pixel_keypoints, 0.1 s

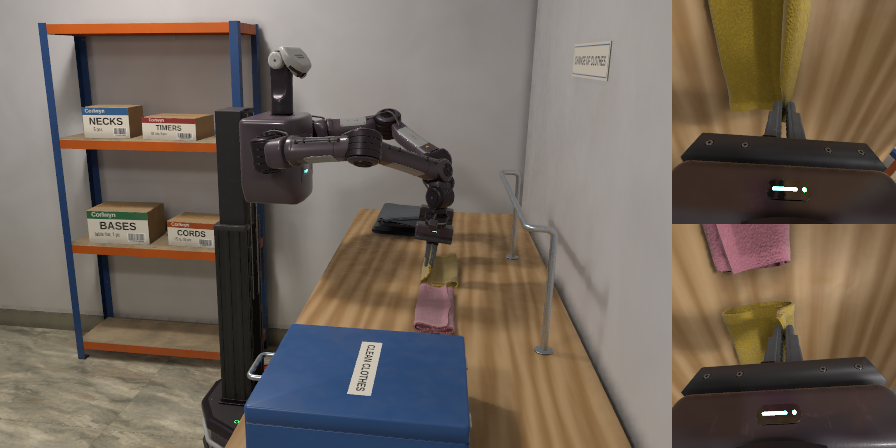R 285 118 1892, -11 95 28, -98 -16 15, 4. L 327 61 2104, -11 95 28, -98 -15 15, 6. Base. Camera 674, 0 -97 -26

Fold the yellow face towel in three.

R602503499597560500593558499 L604477500596526499600528500 B500500500
